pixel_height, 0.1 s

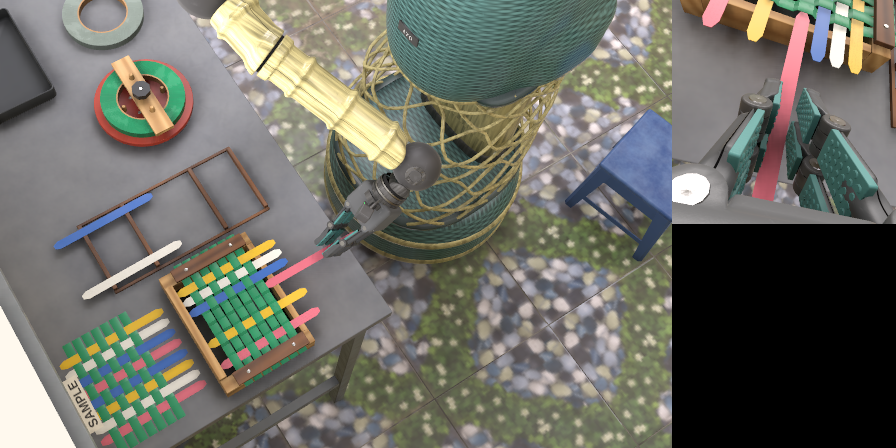R 102 1623 648, -61 69 -38, -54 -1 84, 16. Base. Camera 1684, 6 92 39, 100 -7 0

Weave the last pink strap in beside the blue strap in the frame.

R319249062500500500497 B500500500
